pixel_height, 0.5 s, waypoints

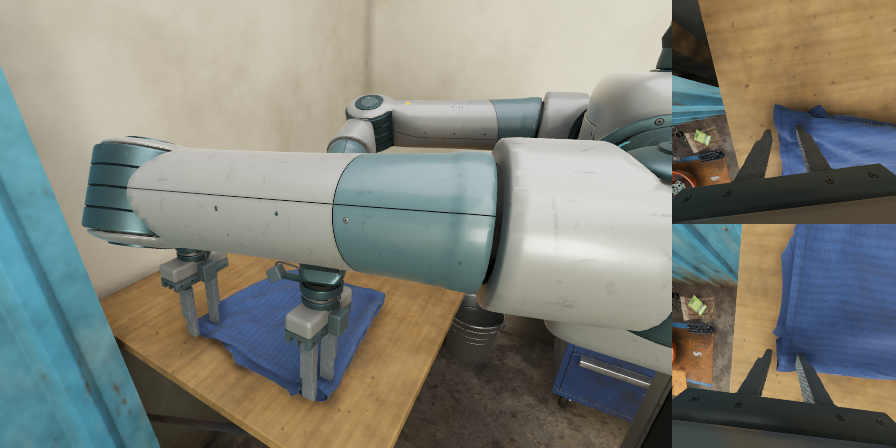R -35 507 453, -5 100 -7, 52 9 85, 44. L -292 509 613, -2 100 -5, 52 5 85, 44. Base. Camera 538, 0 41 91, 100 1 0

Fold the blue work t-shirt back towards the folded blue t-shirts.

R317382028500500500500 L204324024500500500500 B500500500
